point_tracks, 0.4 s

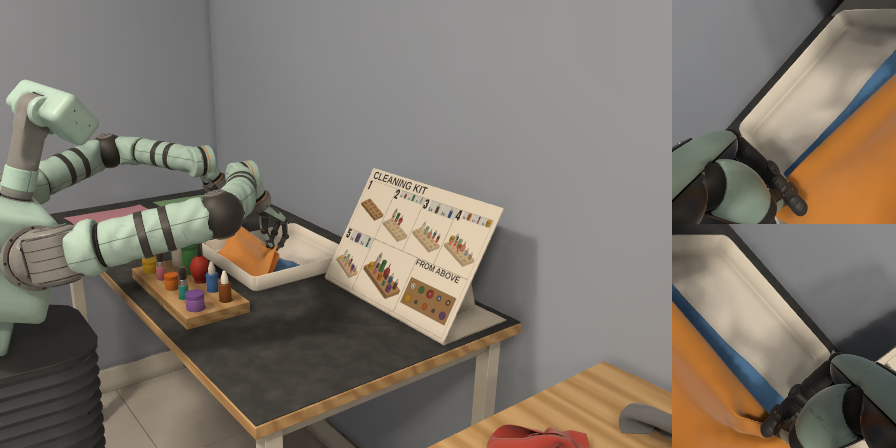R -160 53 1652, -9 96 25, 81 -7 58, 0, tips 10 41 101, 17 32 101, 3 49 105. L -277 4 1794, -9 96 26, -81 8 -58, 0, tips 9 -49 97, 16 -30 100, 4 -58 103. Base. Camera 1461, 0 -95 -32
0: (273.9, 197.3, 1.622)
1: (266.9, 244.7, 1.646)
2: (273.9, 244.0, 1.657)
3: (0.010, 0.041, 0.101)
4: (0.017, 0.032, 0.101)
5: (0.003, 0.049, 0.105)
10: (234.7, 181.0, 1.763)
11: (228.9, 224.9, 1.789)
12: (235.6, 224.3, 1.800)
13: (0.009, -0.049, 0.097)
14: (0.016, -0.030, 0.100)
15: (0.004, -0.058, 0.103)
base: (0.000, 0.000, 0.000)

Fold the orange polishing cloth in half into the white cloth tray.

0: (284.9, 205.7, 1.647)
1: (276.9, 252.3, 1.670)
2: (283.7, 251.7, 1.682)
3: (0.017, 0.061, 0.089)
4: (0.014, 0.019, 0.093)
5: (0.004, 0.036, 0.099)
10: (245.7, 189.1, 1.788)
11: (238.6, 232.2, 1.811)
12: (245.2, 231.8, 1.823)
13: (0.016, -0.063, 0.089)
14: (0.015, -0.018, 0.092)
15: (0.004, -0.054, 0.102)
